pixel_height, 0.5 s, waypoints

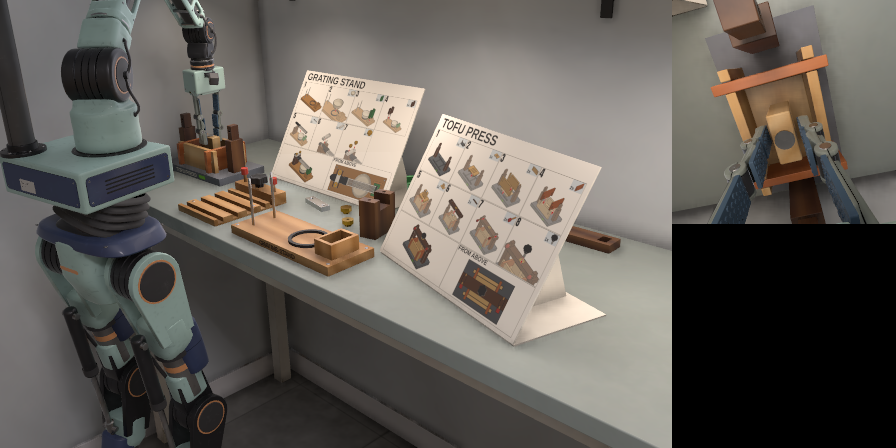R -370 507 1975, 0 100 0, -72 0 -69, 35. Base. Camera 612, -2 37 93, 100 5 0

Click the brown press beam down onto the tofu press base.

R209123136500500500501 B500500500
